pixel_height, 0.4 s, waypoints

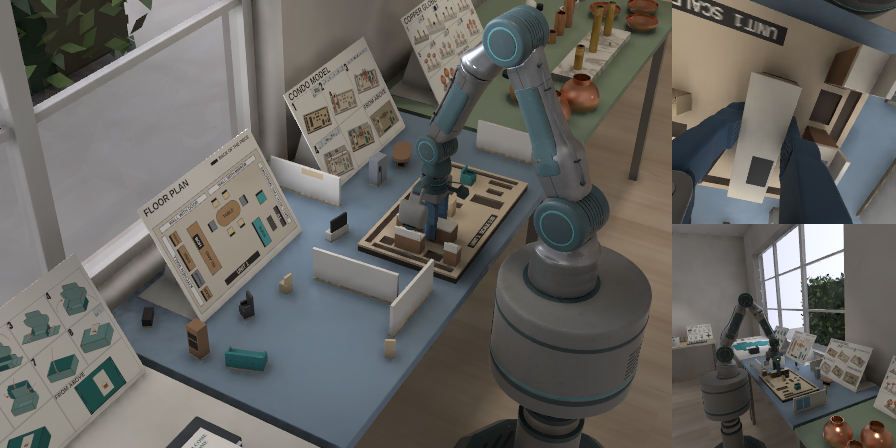R 224 1415 1933, -1 100 -3, -50 -3 -86, 43. Base. Camera 1463, 0 58 81, 100 1 0

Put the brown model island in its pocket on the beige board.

R429234045504499498494
